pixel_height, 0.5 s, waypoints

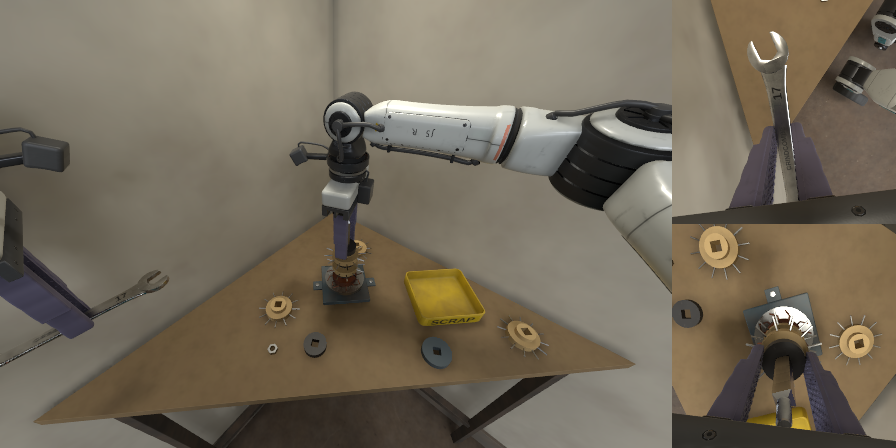R 20 367 377, 0 100 0, 33 0 94, 44. L -327 285 161, 0 100 0, 71 0 -71, 17. Base. Camera 506, 0 64 77, 100 0 0

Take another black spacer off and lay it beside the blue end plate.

R345222198500500500490 L073317222500500500483 B500500500
